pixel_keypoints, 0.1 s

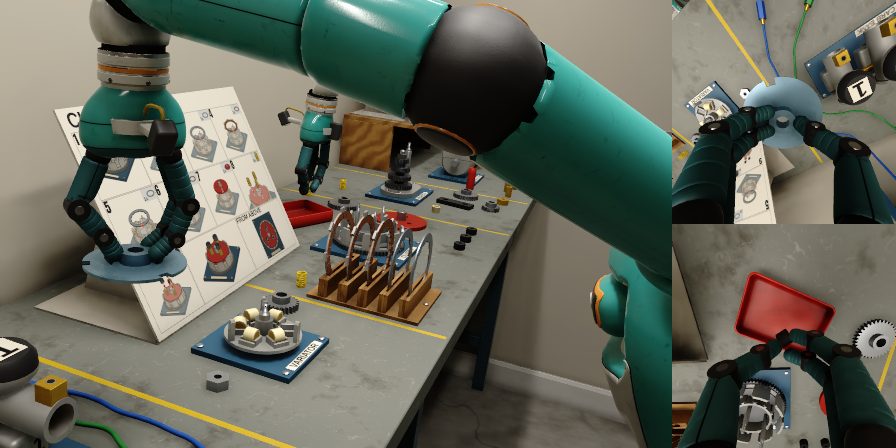R -56 -77 1312, -18 92 35, 35 -27 90, 4, tips 0 -11 144, 12 14 147, -12 6 144. L -187 20 620, -9 95 31, -85 8 -52, 19, tips 0 19 144, 12 -18 145, -12 -17 145. Base. Camera 406, 10 -95 -30

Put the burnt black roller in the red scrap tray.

R481351500468442503472439499t500505498i500493498m500500500 L299338499285532506312528494t500470484i500526488m500526487 B500500500
